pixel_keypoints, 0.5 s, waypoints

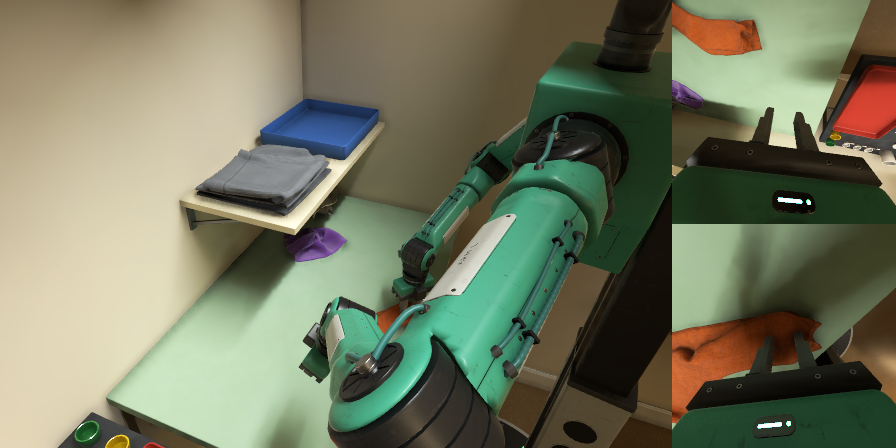R 217 254 1297, -2 83 56, 90 -23 37, 31. L -39 269 852, -29 54 79, -52 61 -60, 30. Base. Camera 953, 2 -83 -56

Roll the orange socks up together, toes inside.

R576581502565630503578624501 L496675500 B500500500
